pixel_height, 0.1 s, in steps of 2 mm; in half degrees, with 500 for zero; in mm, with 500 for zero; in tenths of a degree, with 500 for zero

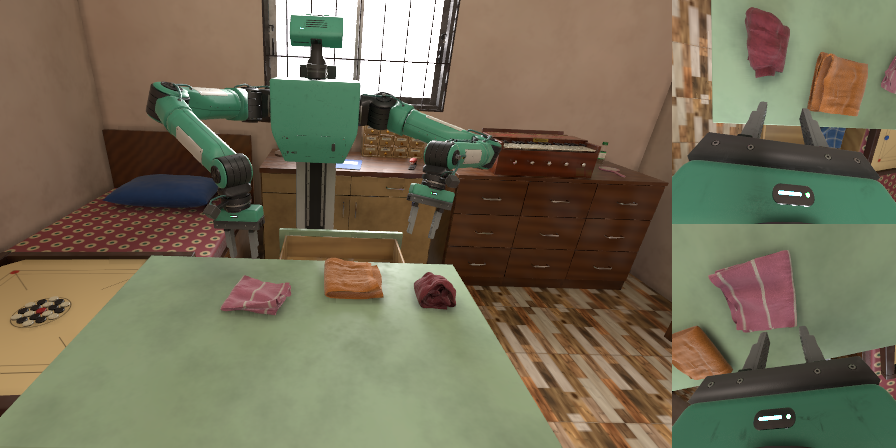R -211 440 803, 8 100 -2, -98 8 16, 45. L 246 404 892, -20 94 -29, -98 -20 3, 49. Base. Camera 1320, 2 40 92, 100 -4 0

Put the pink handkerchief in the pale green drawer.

R238261436499502500500 L420230458 B500500500
